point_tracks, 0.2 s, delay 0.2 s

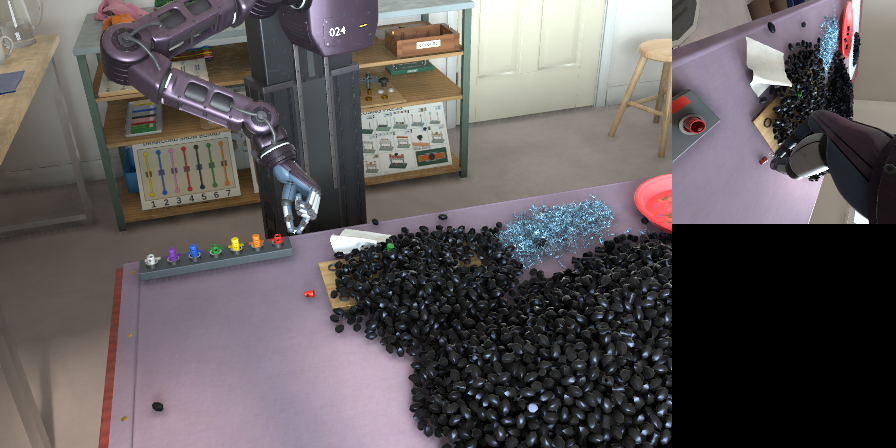R -71 5 1300, -16 98 -13, 98 17 13, 0, tips 13 31 105, 14 45 106, 5 37 60, -8 33 53, -18 33 48. Base. Camera 733, -7 -87 -49
0: (306.1, 161.5, 1.315)
1: (289.9, 224.9, 1.298)
2: (300.8, 226.8, 1.301)
3: (0.013, 0.031, 0.105)
4: (0.014, 0.045, 0.106)
5: (0.005, 0.037, 0.060)
6: (-0.008, 0.033, 0.053)
7: (-0.018, 0.033, 0.048)
base: (0.000, 0.000, 0.000)

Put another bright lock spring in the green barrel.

0: (295.9, 164.3, 1.334)
1: (267.5, 222.1, 1.311)
2: (277.7, 225.5, 1.308)
3: (0.013, 0.035, 0.104)
4: (0.014, 0.041, 0.104)
5: (0.005, 0.037, 0.059)
6: (-0.008, 0.033, 0.054)
